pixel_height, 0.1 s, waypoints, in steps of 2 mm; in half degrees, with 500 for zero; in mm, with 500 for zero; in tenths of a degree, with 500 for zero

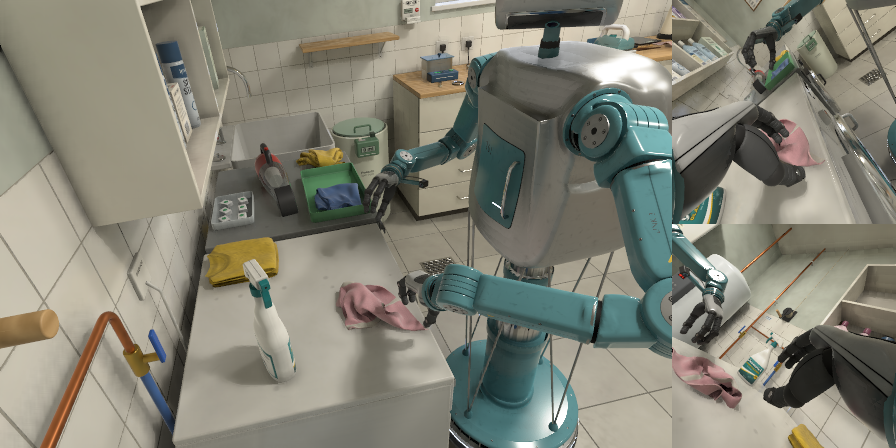R 46 554 916, -39 62 -68, -32 -78 -53, 46, tips 15 16 125, 21 77 126, 4 77 126. L 112 637 635, -9 98 17, 40 19 -90, 52, tips 15 -13 124, 21 -80 125, 4 -80 125. Base. Camera 1555, -6 53 84, 99 10 0

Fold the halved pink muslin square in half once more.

R374211501501500500499t500500500i500499501m500500500 L414311450484525494501t500500500i500500500 B500500500
